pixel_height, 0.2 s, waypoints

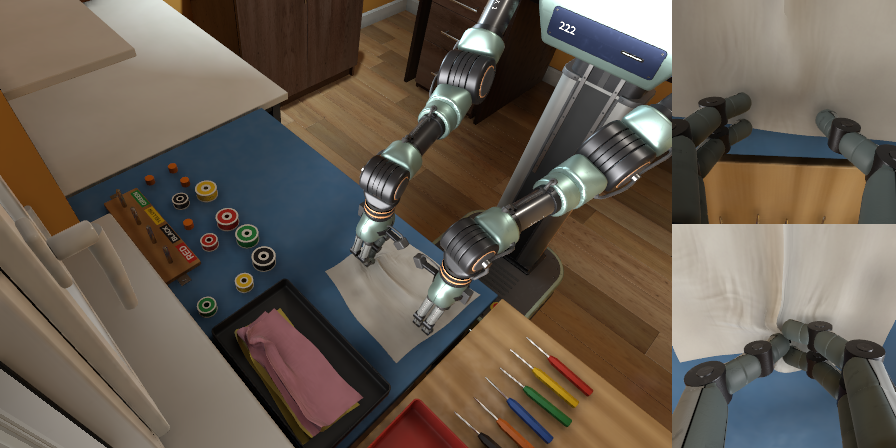R 120 806 579, 0 100 0, -74 0 -68, 0, tips 0 -4 142, 12 7 145, -12 6 144. L 249 813 441, 0 100 0, 73 0 68, 51, tips 0 34 146, 12 -33 147, -12 -33 147. Base. Camera 837, 4 77 63, 100 -5 0

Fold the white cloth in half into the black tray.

R370253033500500500501t500522486i500481490m500482491 L435314019500500500499t500500500i500499500m500500500 B500500500
